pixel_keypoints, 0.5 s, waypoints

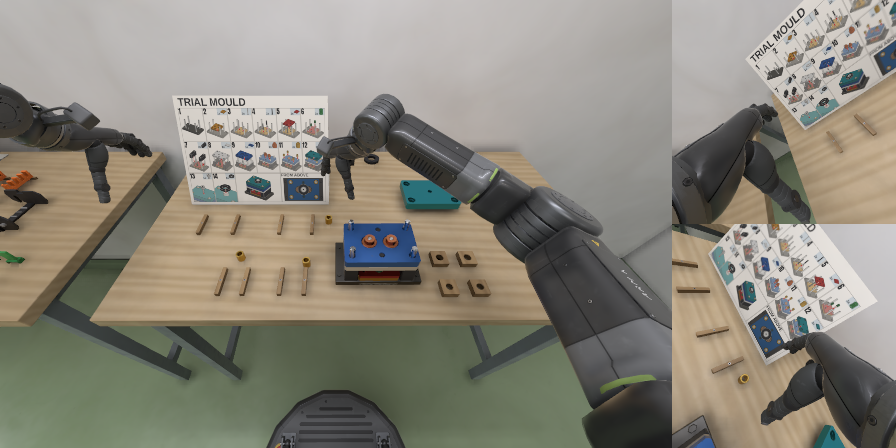R 4 -107 631, -1 67 74, -55 -62 56, 96, tips 15 -12 123, 23 104 125, 6 106 125, -10 40 66, -22 39 60. L -440 -101 527, 0 67 75, 1 75 -67, 96, tips 15 31 112, 21 -123 112, 4 -124 113, -13 -124 110, -29 -120 89. Base. Head 0 46. Camera 528, 0 -67 -74

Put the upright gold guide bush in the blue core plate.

R492414565501485571485456543t500519502i500485500m500478500r500500500l500500500 L253346500t500500500i500500500m500499499r500500500l500500499 B500500500
